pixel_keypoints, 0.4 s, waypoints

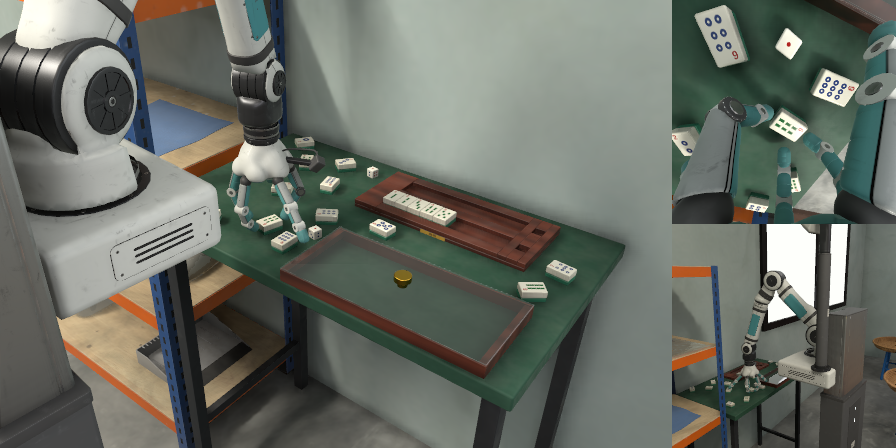R -125 -15 1151, -1 86 52, -95 16 -28, 51, tips 0 -34 147, 113 -37 129, 20 27 146, -20 27 147, -113 -37 129. Base. Camera 612, 1 -85 -52

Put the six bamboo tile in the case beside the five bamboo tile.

R426398501447484500414492502t500504500i499500501m498497500r503496500l500500500
